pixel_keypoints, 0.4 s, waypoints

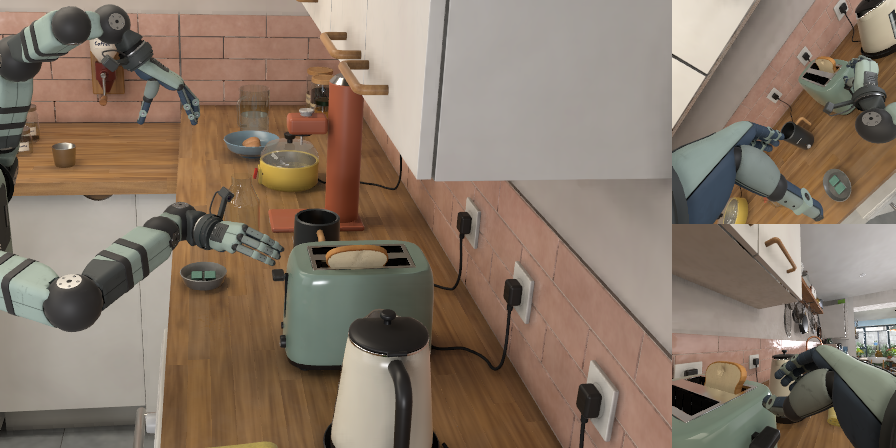R -107 48 1594, 90 43 10, 17 -13 -98, 24, tips 12 21 105, 17 58 106, 3 58 105, -11 58 102. L -320 -199 1721, -4 92 38, -99 2 -14, 81, tips 13 10 103, 18 -89 104, 3 -89 105, -11 -90 102. Camera 869, 4 -92 -38

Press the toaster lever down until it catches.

R378503504438550501441546504t500500500i500500500m500500500r500500500 L330249500306343500360343500
